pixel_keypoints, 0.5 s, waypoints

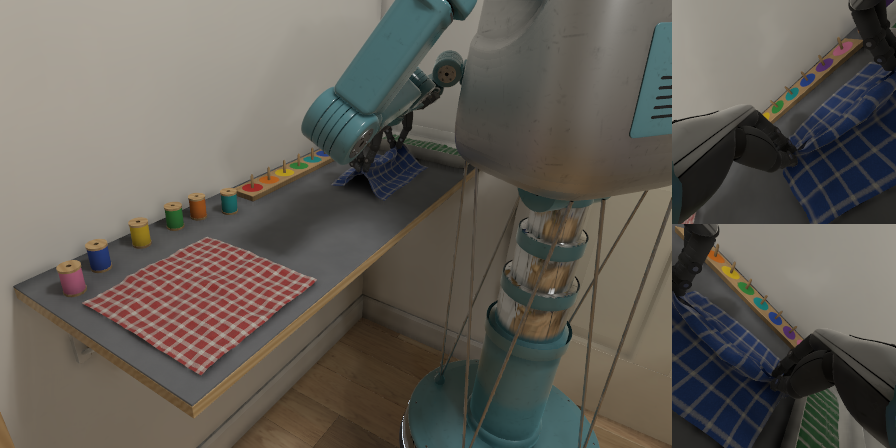R 152 -207 1257, -4 88 47, -87 -26 42, 0, tips 15 38 125, 21 51 126, 4 51 127. L 59 -133 1114, -4 88 47, 86 27 -43, 0, tips 15 -39 125, 22 -51 126, 6 -50 125. Base. Camera 461, 3 -88 -47

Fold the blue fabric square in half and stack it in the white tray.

R563305498562376498555374498t505539479i497476487m501484491 L529329498t506460478i496527486m499512493 B500500500
